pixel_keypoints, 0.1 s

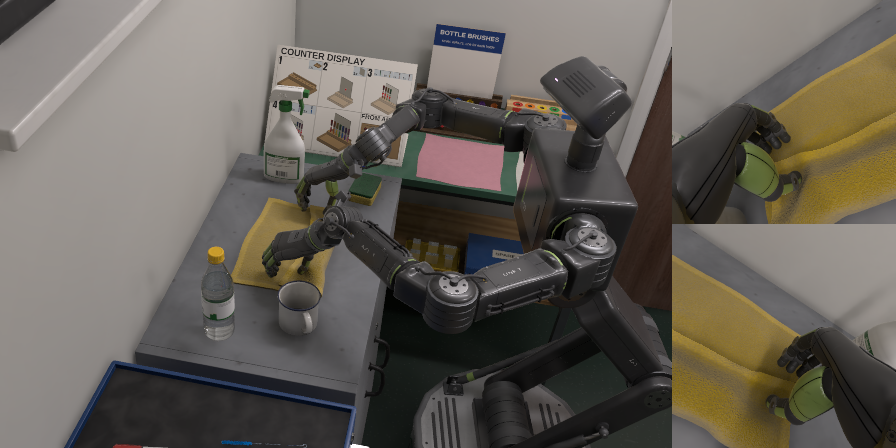R -51 -39 1875, -16 84 52, -97 -24 8, 39, tips 15 20 124, 21 74 125, 4 73 125, -13 74 122, -28 75 109. L -105 95 1704, -11 68 72, 97 24 -7, 39, tips 15 -20 124, 21 -74 125, 4 -73 125, -12 -73 121, -28 -75 109. Camera 1171, 6 -78 -62

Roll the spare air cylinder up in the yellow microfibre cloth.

R481407499487476499461466499t500499500i500500500m500500500r500500500l500501500 L450505499458562499436554499t500500500i500500500m500499500r500500500l500500500
